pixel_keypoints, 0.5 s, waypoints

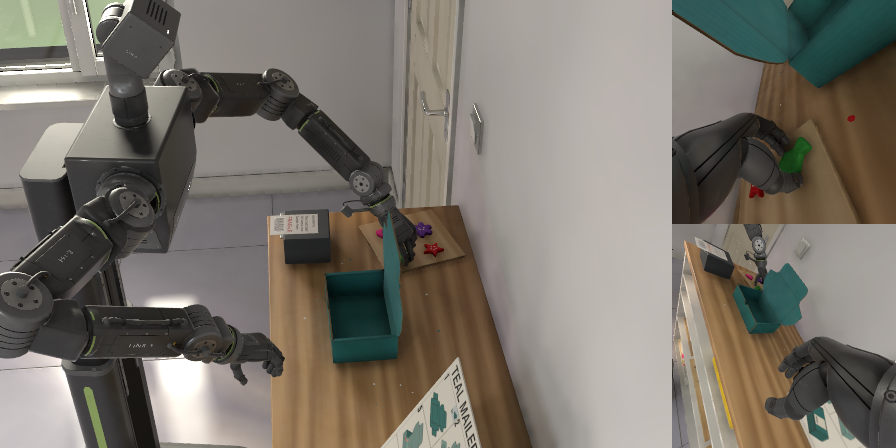R -142 262 1614, 6 77 63, 79 -42 44, 36, tips 13 15 104, 17 64 105, 4 63 105, -11 64 102, -23 66 92. L 153 73 2175, 20 71 68, -57 -48 67, 35, tips 13 -16 105, 20 -68 105, 5 -59 106, -8 -34 56, -18 -33 51. Base. Camera 1397, -2 -80 -60

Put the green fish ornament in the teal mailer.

R411648500405732499433707501t500499501i500499499m500499499r500499500l500500500 L555492501558539498567550504t501489498i500507500m500507498r500500497l501500498 B500500500
